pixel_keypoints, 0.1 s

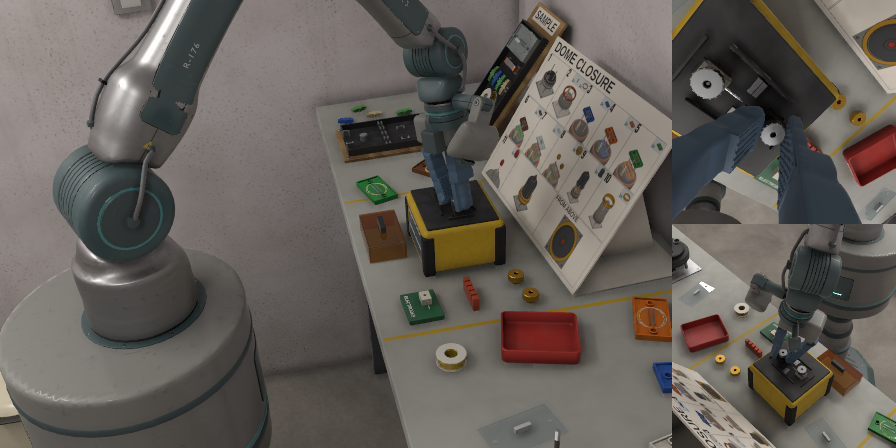R 205 -37 1312, 22 90 37, 55 20 -81, 19. Camera 806, -10 -84 -53

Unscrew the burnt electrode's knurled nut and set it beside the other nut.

R611361500613460503633468497
